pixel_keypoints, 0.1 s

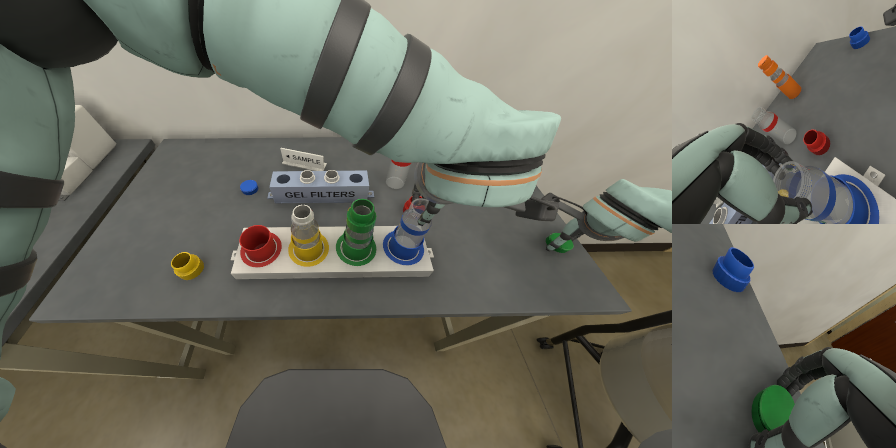R 504 36 502, 0 59 81, 87 -40 30, 51, tips 13 6 105, 18 69 105, 3 69 106. L 143 -26 372, 0 59 81, -18 80 -58, 31, tips 12 -16 104, 18 -60 105, 3 -59 105. Base. Head 0 43. Camera 442, 0 -59 -81

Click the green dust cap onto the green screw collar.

R775470500714532503730514498t500502500i500495500m500494500 L608401554581498554580475528t502481496i499513496m500506498 B500500500
